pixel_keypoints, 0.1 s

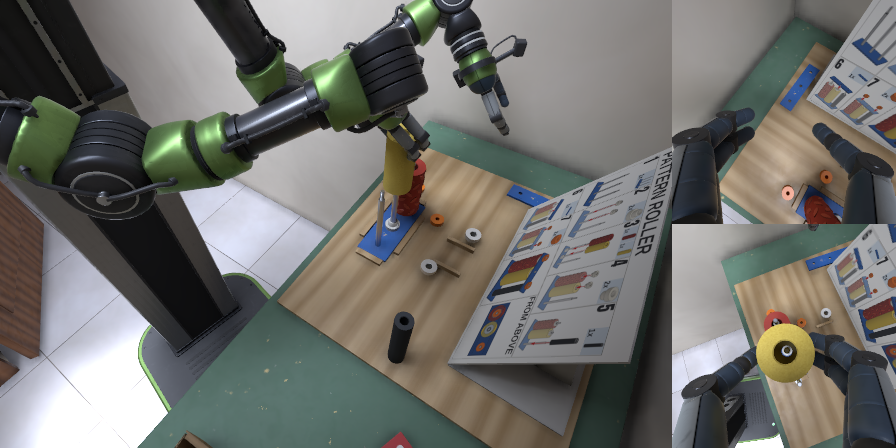R 111 -146 659, 43 29 85, 62 60 -51, 47, tips 0 -31 145, 12 32 146, -12 33 147. L 329 -218 767, 60 56 58, -13 78 -61, 63, tips 0 41 145, 12 -40 146, -12 -40 146. Base. Camera 687, -4 -62 -78

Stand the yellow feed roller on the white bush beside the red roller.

R539320512552367504573389516t500516496i500486497m500483497 L639266500665356500660318500t500500500i500499500m500499500 B500500500
